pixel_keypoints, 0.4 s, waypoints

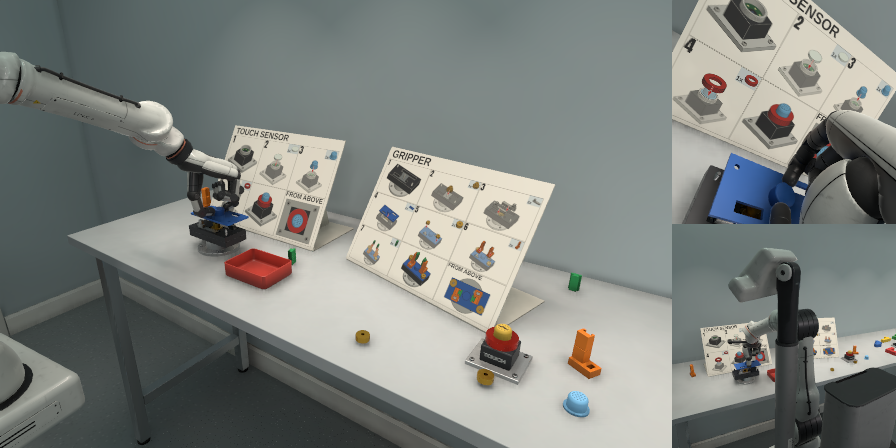R -297 -25 1207, 6 91 41, 77 -30 56, 11, tips 24 44 154, 25 88 156, 9 64 89, -15 60 80, -31 60 72. Base. Camera 521, -1 -93 -37

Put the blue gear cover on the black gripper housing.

R374418505378486507385483502t501507497i501493497m500500500r500500500l501500500
